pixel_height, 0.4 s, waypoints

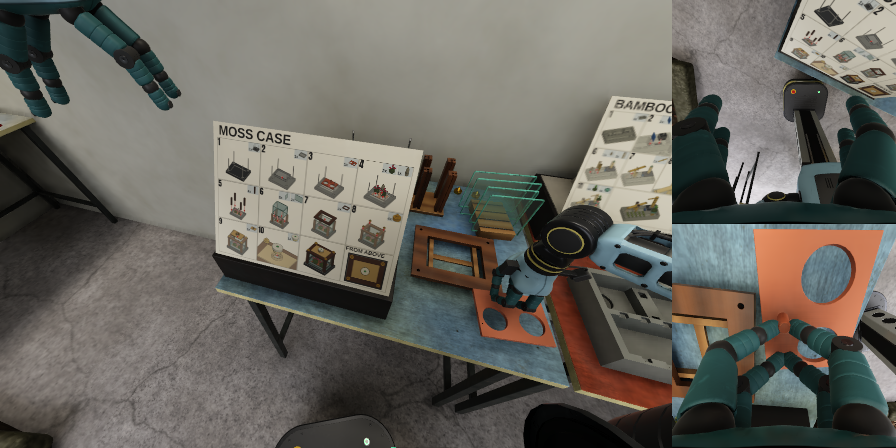R 371 513 252, 0 100 1, -15 1 -99, 4, tips 19 -10 130, 19 10 131, -19 5 130, -19 -5 130. L -276 117 317, 0 100 0, 99 0 15, 112, tips 19 66 131, 19 -66 131, -19 -66 131, -19 66 131. Base. Head -8 48. Camera 600, 0 74 67, 100 0 0

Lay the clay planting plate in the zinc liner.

R479221208500500500496t500525486i500463474m500469475r500531475 L107095482500500500500 B500500500
